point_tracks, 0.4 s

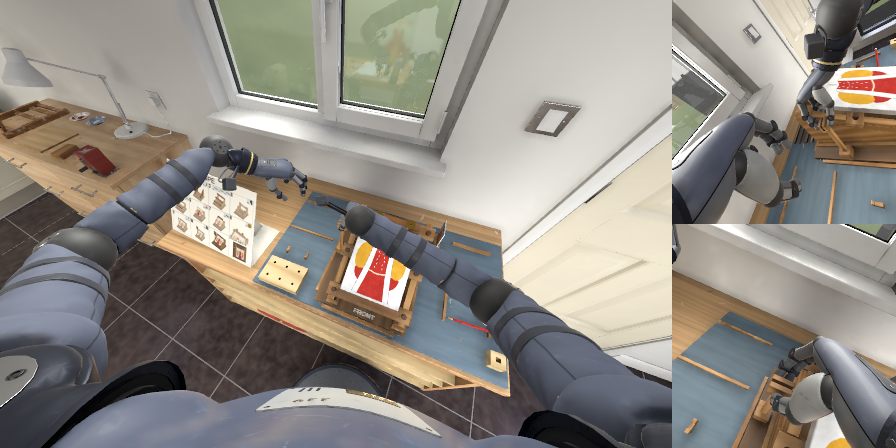R 23 2 734, -30 48 82, 37 -74 56, 18, tips 15 31 124, 23 64 125, 6 64 125, -10 43 55, -22 42 51. L -128 -89 667, 26 54 80, -94 33 7, 40, tips 15 -19 125, 24 -74 126, 6 -75 125, -10 -40 66, -21 -39 59. Base. Head 6 52. Camera 1558, 0 -61 -79
0: (355.9, 203.3, 0.635)
1: (340.0, 227.8, 0.724)
2: (344.1, 219.3, 0.745)
3: (0.015, 0.031, 0.124)
4: (0.023, 0.064, 0.125)
5: (0.006, 0.064, 0.125)
6: (-0.010, 0.043, 0.055)
7: (-0.022, 0.042, 0.051)
10: (272.6, 162.6, 0.571)
11: (282.5, 196.5, 0.669)
12: (301.3, 189.5, 0.665)
13: (0.015, -0.019, 0.125)
14: (0.024, -0.074, 0.126)
15: (0.006, -0.075, 0.125)
16: (-0.010, -0.040, 0.066)
17: (-0.021, -0.039, 0.059)
base: (0.000, 0.000, 0.000)
head: (0.105, 0.909)

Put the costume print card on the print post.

0: (359.1, 192.5, 0.611)
1: (342.2, 222.0, 0.693)
2: (346.6, 210.4, 0.723)
3: (0.015, 0.024, 0.124)
4: (0.023, 0.070, 0.125)
5: (0.006, 0.070, 0.125)
6: (-0.010, 0.041, 0.063)
7: (-0.021, 0.039, 0.058)
10: (272.6, 162.5, 0.571)
11: (282.6, 196.5, 0.669)
12: (301.3, 189.5, 0.665)
13: (0.016, -0.019, 0.124)
